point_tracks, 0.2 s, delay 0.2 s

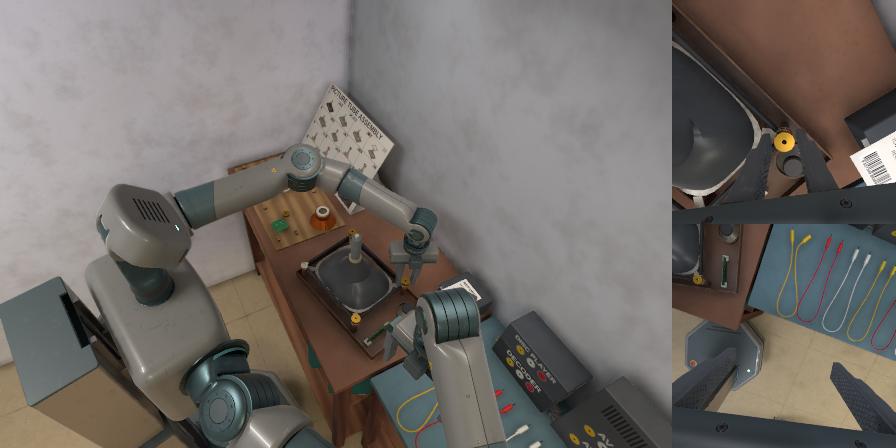R 147 294 759, -2 65 76, 63 60 -50, 128. L 211 170 1246, -2 65 76, 100 -2 4, 34. Base. Camera 1144, 2 -65 -76
0: (427.0, 356.1, 0.668)
1: (387.1, 352.0, 0.796)
2: (445.2, 415.7, 0.722)
10: (411.1, 255.8, 1.155)
11: (413.3, 278.9, 1.247)
12: (395.8, 279.3, 1.245)
base: (0.000, 0.000, 0.000)

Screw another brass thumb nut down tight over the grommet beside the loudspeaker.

0: (427.1, 356.2, 0.668)
1: (387.2, 352.0, 0.796)
2: (445.3, 415.8, 0.722)
10: (411.0, 256.0, 1.155)
11: (409.5, 276.3, 1.253)
12: (399.6, 282.0, 1.240)
